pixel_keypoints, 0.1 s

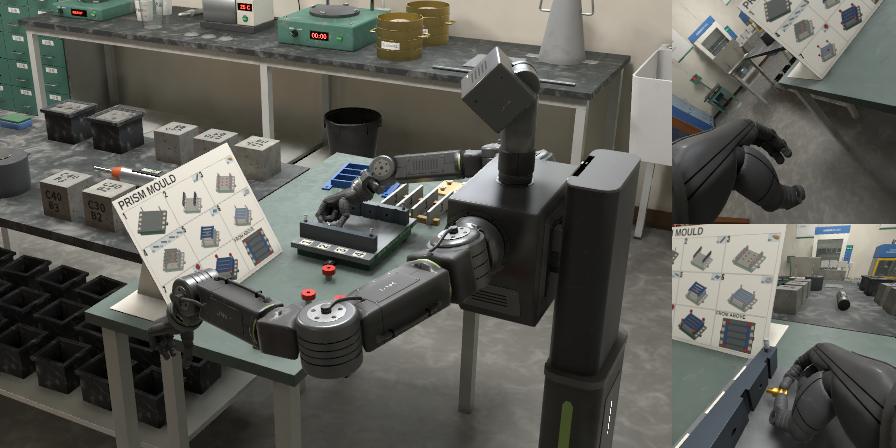R -21 12 2316, -30 94 -18, -88 -19 44, 0, tips 14 29 90, 16 46 92, 5 37 53, -8 35 47, -18 35 42. L -288 243 1705, 1 91 41, 72 28 -63, 34, tips 13 -16 104, 20 -62 105, 6 -63 106, -9 -34 55, -18 -33 50. Base. Camera 1815, -1 -91 -41

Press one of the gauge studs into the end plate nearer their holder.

R505440500495509499485505501t502510494i502489493m500500500r500499501l500500500 L337611500350704501334690499t500500500m500500500r500500500l500500500 B500500500
